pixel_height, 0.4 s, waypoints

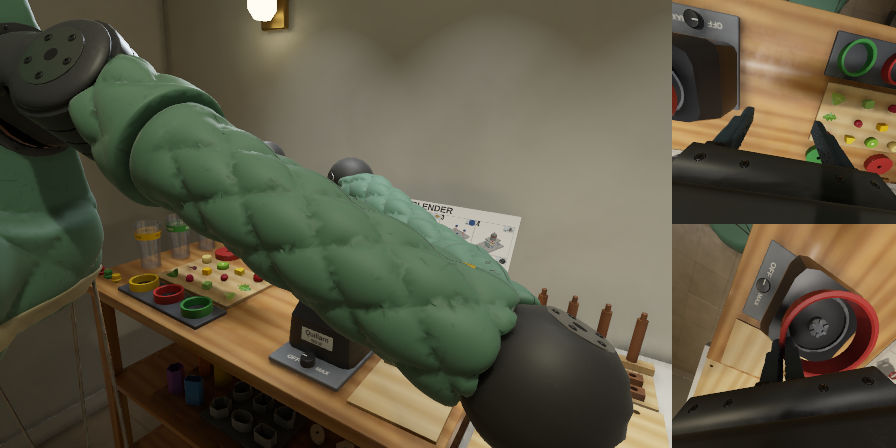R 33 338 731, 0 100 0, -17 0 99, 5. L -154 327 899, 1 100 0, -80 0 59, 80. Base. Camera 524, 1 28 96, 100 -3 0

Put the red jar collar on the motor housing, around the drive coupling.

R343286174500500500495 L268245196 B500500500
